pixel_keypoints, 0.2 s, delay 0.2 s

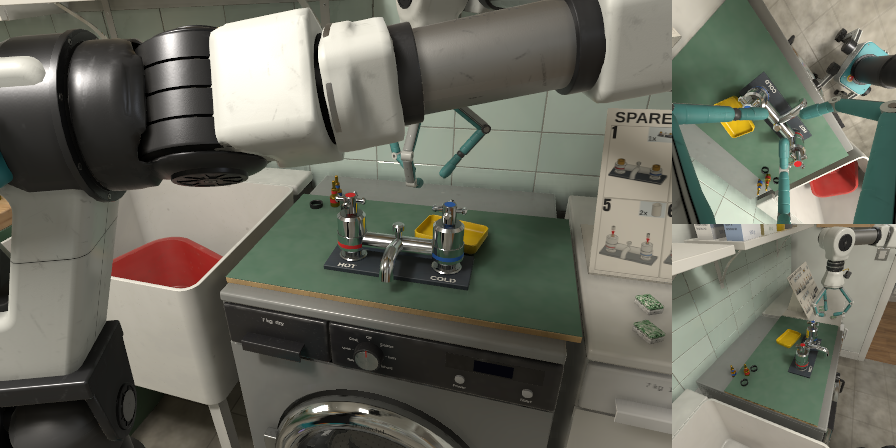R 139 -52 762, 6 88 47, -100 9 -3, 46, tips 0 -29 168, 25 15 167, -25 15 167. Base. Camera 1383, -6 -88 -48

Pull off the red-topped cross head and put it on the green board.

R588338498605446498567452499t500500500i500500500m500500500 B523537598
